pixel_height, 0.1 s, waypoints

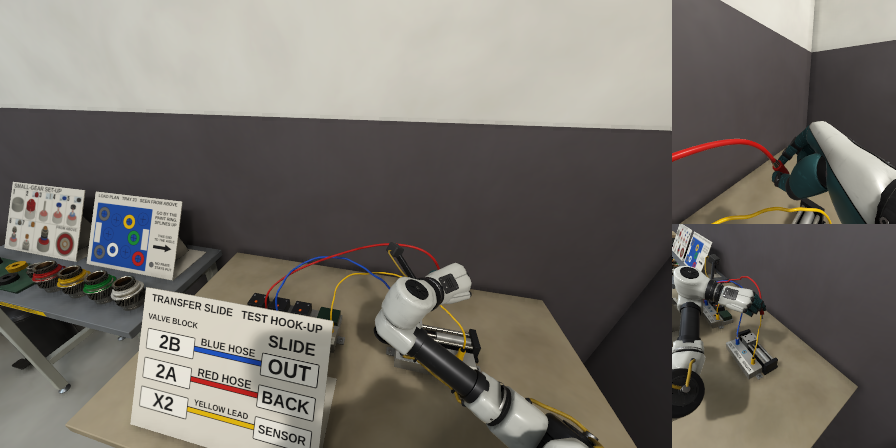R 272 422 485, 26 67 70, 90 -42 7, 3, tips 15 34 124, 16 59 126, 7 45 63, -10 43 56, -22 42 51. Base. Head -31 28. Camera 655, 0 49 87, 100 -1 0

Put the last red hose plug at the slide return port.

R447297211526511522497t503518494i503483494m500499501r500500500l501500500 B500500500 E498500
